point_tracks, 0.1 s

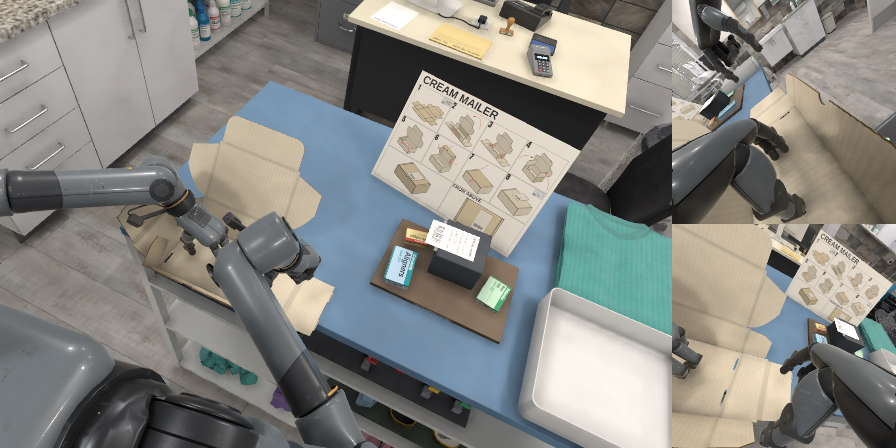R -102 104 893, -32 66 68, 65 -37 66, 50, tips 17 1 124, 28 92 125, 6 44 75, -13 40 67. L -288 74 1041, -12 62 78, -92 -36 14, 62, tips 17 -7 124, 27 -86 124, 6 -85 124, -13 -40 67. Base. Camera 1767, 12 -62 -78
0: (298.6, 237.2, 0.812)
1: (268.7, 285.5, 0.870)
2: (295.2, 269.3, 0.916)
3: (0.017, 0.001, 0.124)
4: (0.028, 0.092, 0.125)
5: (0.006, 0.044, 0.075)
6: (-0.013, 0.040, 0.067)
10: (201.4, 222.8, 0.948)
11: (190.8, 249.2, 1.047)
12: (223.3, 262.6, 1.035)
13: (0.017, -0.007, 0.124)
14: (0.027, -0.086, 0.124)
15: (0.006, -0.085, 0.124)
16: (-0.013, -0.040, 0.067)
base: (0.000, 0.000, 0.000)

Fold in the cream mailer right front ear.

0: (308.1, 241.4, 0.814)
1: (270.4, 284.9, 0.870)
2: (300.4, 276.0, 0.914)
10: (202.3, 226.8, 0.958)
11: (189.9, 251.9, 1.056)
12: (223.0, 266.0, 1.046)
13: (0.017, -0.006, 0.124)
14: (0.027, -0.088, 0.124)
15: (0.006, -0.088, 0.125)
16: (-0.013, -0.041, 0.067)
